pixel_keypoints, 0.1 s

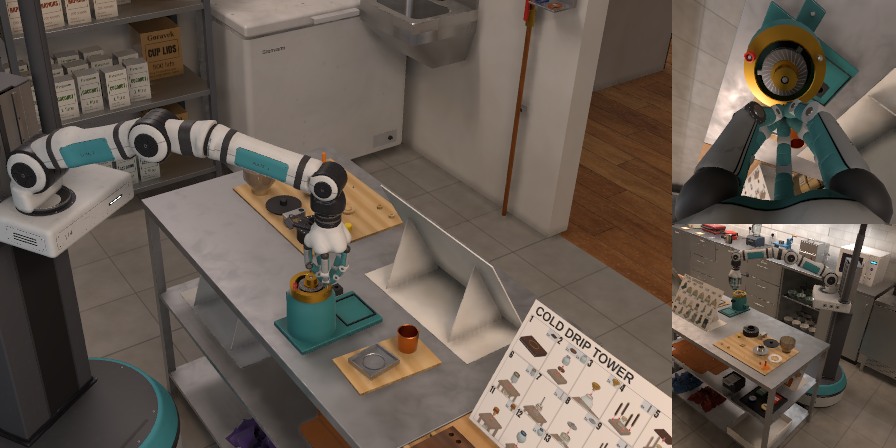R -19 120 2000, -1 84 54, 98 -9 16, 5, tips 0 -10 147, 11 -4 147, 7 9 147, -6 8 148, -10 -3 147. Base. Camera 2146, 1 -84 -54

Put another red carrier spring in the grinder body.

R491511500487577500495575500t502510494i485504491m491490493r509489492l510504494 B500500500
